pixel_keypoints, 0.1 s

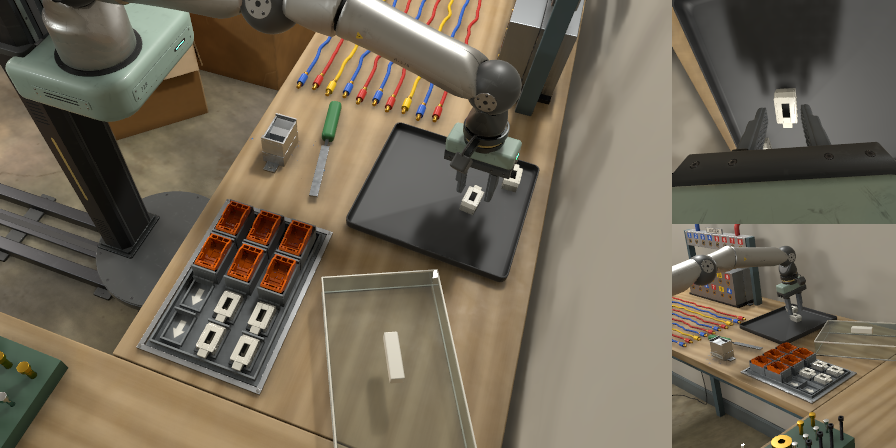R 245 -61 982, 8 61 79, -87 -34 35, 40. Base. Camera 814, 2 -57 -82

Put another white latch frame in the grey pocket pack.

R644380513651461512619445511
